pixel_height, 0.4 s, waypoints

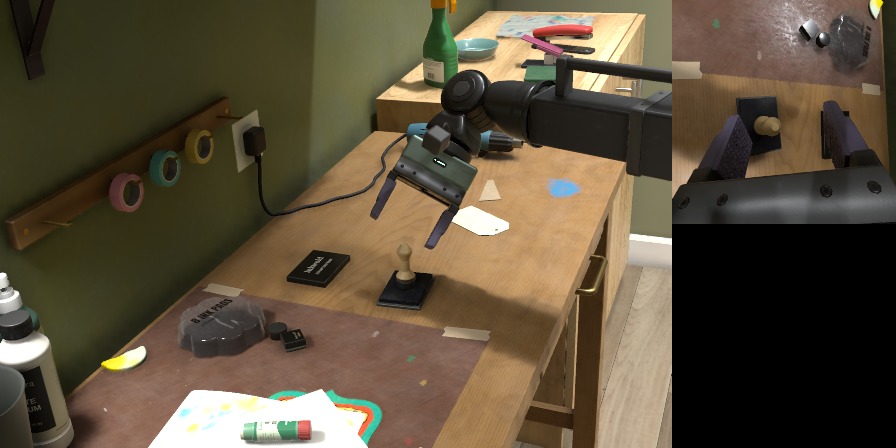R 50 484 998, -54 71 -45, -84 -48 25, 70. Camera 584, -4 43 90, 100 8 0

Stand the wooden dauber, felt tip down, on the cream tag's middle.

R404243072546470499500
